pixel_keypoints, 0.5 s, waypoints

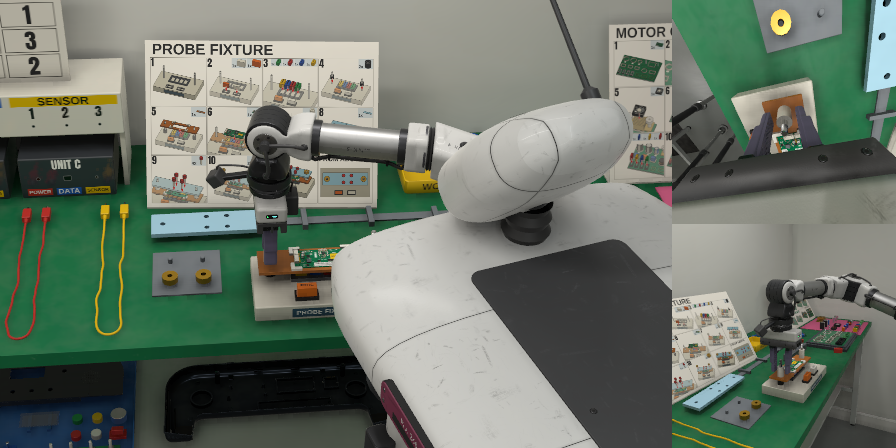R -108 41 1826, -3 81 59, -12 -59 80, 32. Camera 1205, 3 -80 -60

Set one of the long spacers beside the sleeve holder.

R433446500434549501432523499
